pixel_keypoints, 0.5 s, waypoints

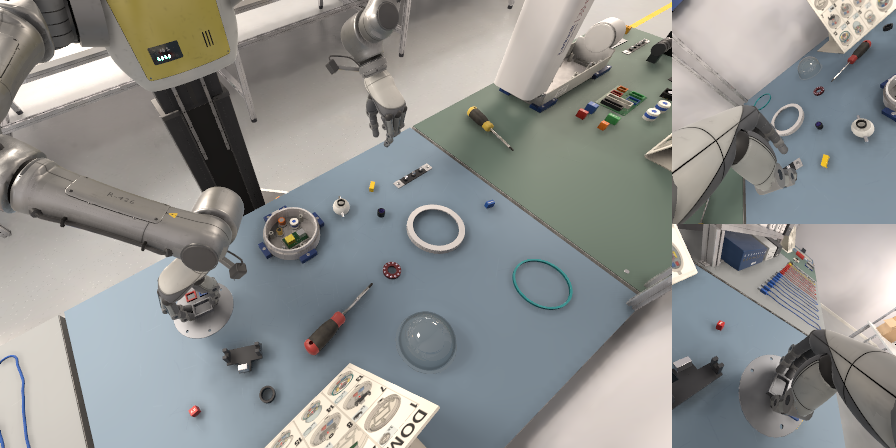R -270 163 675, 5 60 80, -88 40 -25, 32, tips 15 26 134, 26 74 136, 7 74 135, -11 47 60. L 113 -217 844, 4 59 81, -57 -65 50, 14, tips 15 -29 134, 16 -73 135, 7 -47 80, -11 -43 71. Base. Camera 705, -4 -59 -81

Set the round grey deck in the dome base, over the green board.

R399498602422541586406553591t501518496i499491497m500493497r500500500 L548305500539363502549375498t500500500i500501500m500500500r500500500 B500500500
